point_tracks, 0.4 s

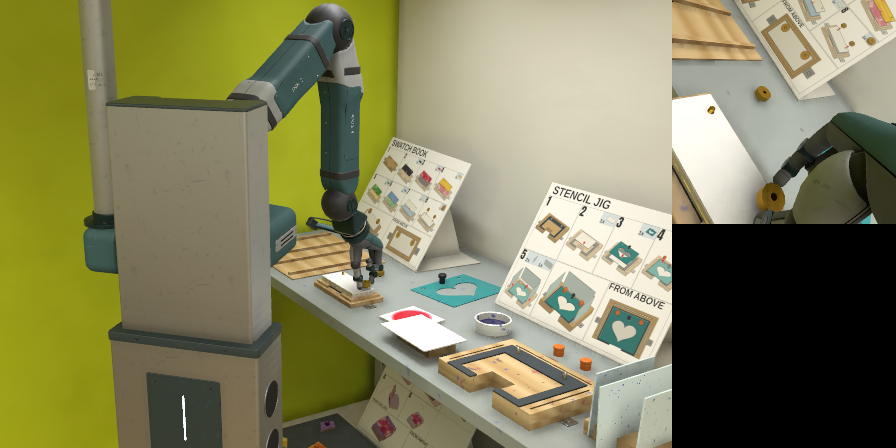R 69 129 1903, 0 96 27, 65 -21 73, 16, tips 15 25 124, 17 67 125, 6 45 69. Base. Camera 683, 0 -96 -27
0: (366.1, 229.1, 1.870)
1: (360.6, 281.9, 1.890)
2: (370.3, 277.9, 1.916)
3: (0.015, 0.025, 0.124)
4: (0.017, 0.067, 0.125)
5: (0.006, 0.045, 0.069)
base: (0.000, 0.000, 0.000)

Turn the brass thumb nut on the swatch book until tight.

0: (366.2, 229.1, 1.870)
1: (362.7, 281.1, 1.895)
2: (368.5, 278.7, 1.910)
3: (0.002, 0.036, 0.124)
4: (0.029, 0.056, 0.124)
5: (0.006, 0.045, 0.068)
